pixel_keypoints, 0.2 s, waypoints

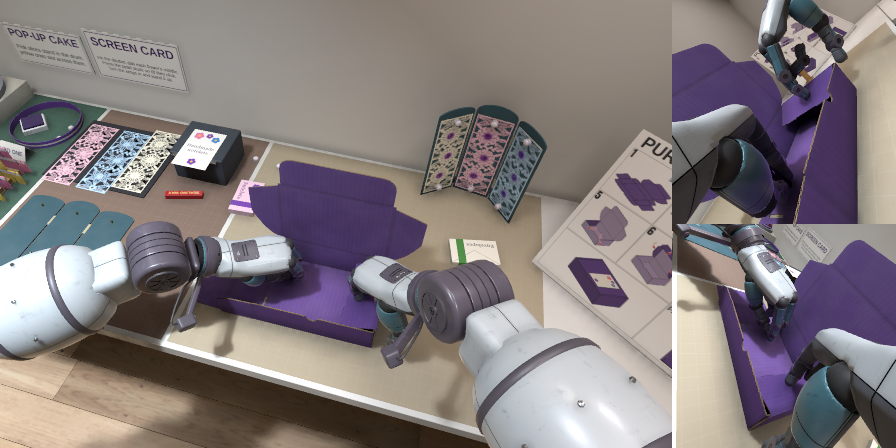R 65 150 757, -1 59 80, -54 -68 50, 49, tips 21 10 153, 22 105 154, 8 54 93. L -86 95 855, 29 33 90, -90 40 14, 0, tips 15 -52 150, 26 -68 155, 9 -56 79. Base. Camera 745, 3 -63 -77

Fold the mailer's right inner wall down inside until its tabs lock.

R548568517553644517528610506t501511500i501490500m500500497 L426551511448581509458575509t508479492i504529487m500500500 B500500500
